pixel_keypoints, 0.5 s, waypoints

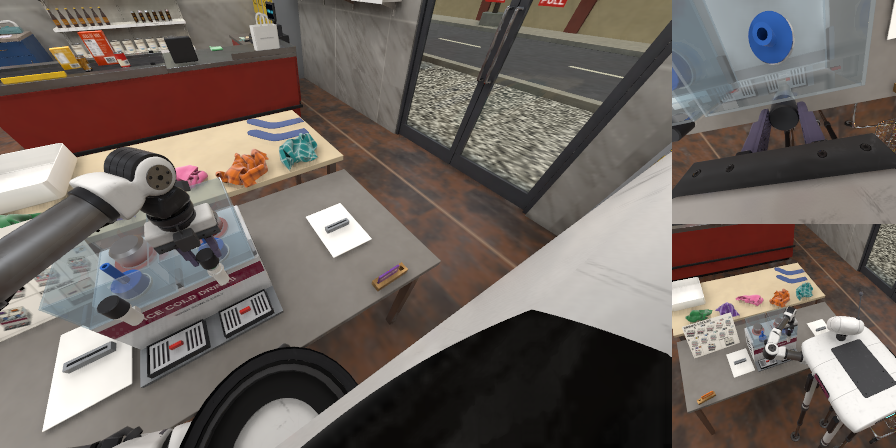R -294 71 505, -1 67 74, 86 -38 35, 37. Base. Camera 742, 0 -67 -74

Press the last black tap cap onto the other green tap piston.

R347502530368556539378550513 B500500500
